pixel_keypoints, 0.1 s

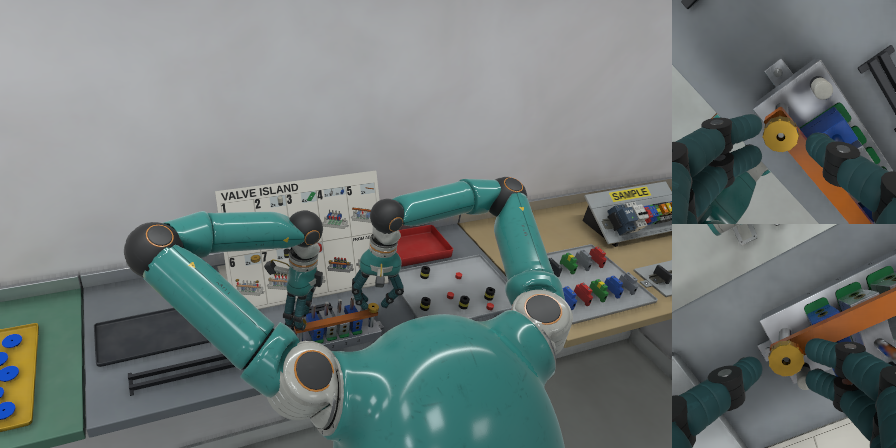R 89 177 1294, -7 83 56, -100 -8 -1, 28, tips 0 -23 145, 12 22 147, -12 22 147. L -76 202 1240, -6 82 57, 32 -52 79, 29, tips 0 23 145, 12 -23 147, -12 -22 147. Base. Camera 982, 7 -82 -57

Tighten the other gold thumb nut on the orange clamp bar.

R544551501547608510527617493t500500500i500500500m500501500 L465572499463622502465649497t500500500i500500500m500500500 B500500500
